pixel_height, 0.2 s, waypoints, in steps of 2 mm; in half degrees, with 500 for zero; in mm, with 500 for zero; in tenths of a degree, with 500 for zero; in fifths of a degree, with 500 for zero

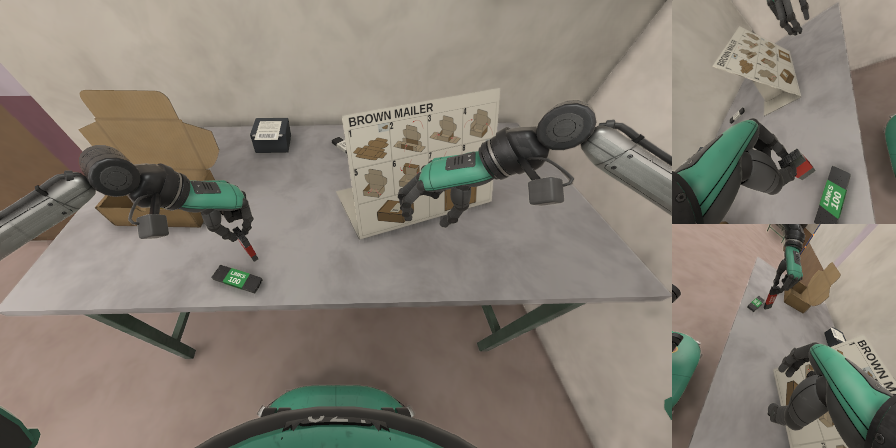R 167 352 299, -1 100 0, -94 -1 34, 48, tips 15 15 124, 23 78 125, 7 78 125, -10 40 66, -22 39 59. L -195 401 301, 0 100 0, -82 0 -57, 2, tips 18 -34 124, 16 -57 125, 7 -45 63, -10 -43 56, -22 -42 50. Base. Head 0 46. Camera 1321, 0 78 63, 100 0 0

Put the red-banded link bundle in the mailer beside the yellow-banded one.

R425216484500500500501t500500500m500500500r500499500l500500499 L237231460500500500498t499483494i503516493m500500500r500500500l500500500 B502522499
